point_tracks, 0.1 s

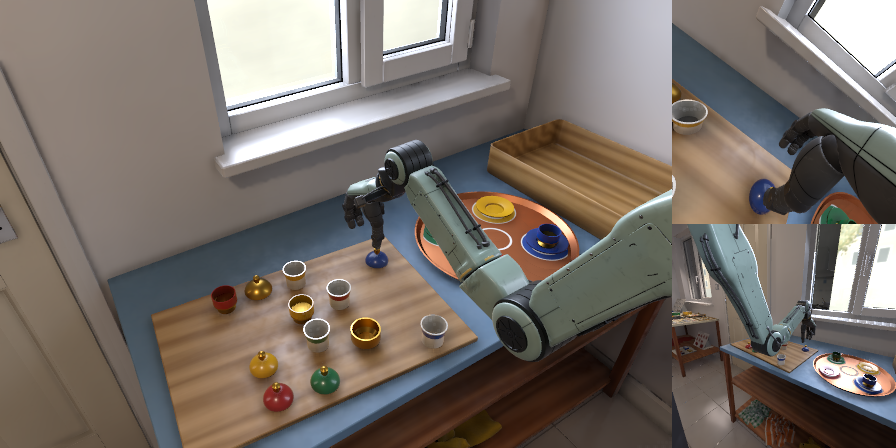R 67 15 1120, 5 80 60, -47 -51 72, 69, tips 20 12 149, 31 100 150, 8 100 150, -13 48 80. Base. Camera 1543, -4 -80 -60
0: (364.2, 184.9, 1.048)
1: (375.3, 240.4, 1.088)
2: (354.9, 219.7, 1.152)
3: (0.020, 0.012, 0.149)
4: (0.031, 0.100, 0.150)
5: (0.008, 0.100, 0.150)
6: (-0.013, 0.048, 0.080)
base: (0.000, 0.000, 0.000)

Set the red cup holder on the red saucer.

0: (342.3, 191.4, 1.030)
1: (355.5, 247.1, 1.072)
2: (333.5, 226.4, 1.134)
